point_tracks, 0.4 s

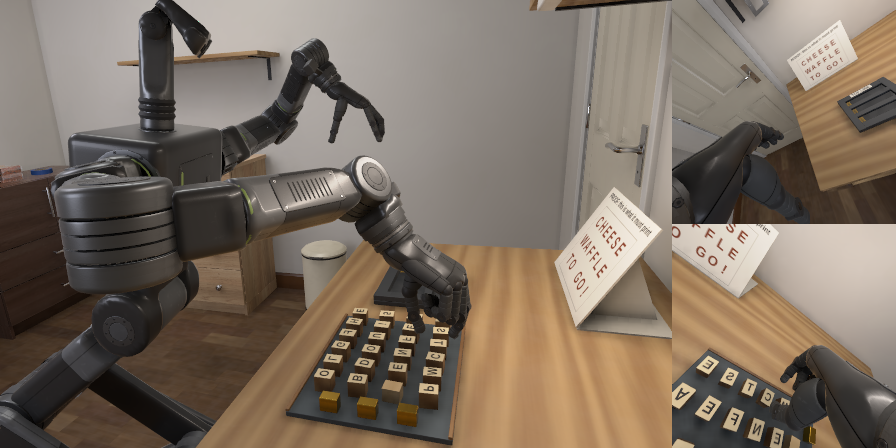R 141 143 653, 5 96 28, 93 6 -36, 18, tips 15 24 124, 15 70 126, 6 44 74, -10 40 66, -21 39 60. L 48 -213 1161, 5 96 28, -99 1 14, 96, tips 15 12 123, 21 -106 124, 4 -106 125, -13 -107 122, -28 -104 102. Base. Camera 406, -5 -96 -28
0: (437.0, 244.0, 0.620)
1: (422.3, 323.6, 0.660)
2: (449.8, 327.3, 0.647)
3: (0.015, 0.024, 0.124)
4: (0.015, 0.070, 0.126)
5: (0.006, 0.044, 0.074)
6: (-0.010, 0.040, 0.066)
7: (-0.021, 0.039, 0.060)
10: (352.6, 86.3, 1.127)
11: (331.3, 137.6, 1.169)
12: (378.0, 135.9, 1.152)
13: (0.015, 0.012, 0.123)
14: (0.021, -0.106, 0.124)
15: (0.004, -0.106, 0.125)
16: (-0.013, -0.107, 0.122)
17: (-0.028, -0.104, 0.102)
base: (0.000, 0.000, 0.000)

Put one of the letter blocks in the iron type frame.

0: (437.1, 257.7, 0.623)
1: (422.8, 336.1, 0.663)
2: (449.9, 340.2, 0.649)
4: (0.014, 0.070, 0.126)
6: (-0.010, 0.040, 0.065)
7: (-0.021, 0.039, 0.059)
10: (352.5, 86.3, 1.127)
11: (331.2, 137.6, 1.169)
12: (377.9, 135.9, 1.153)
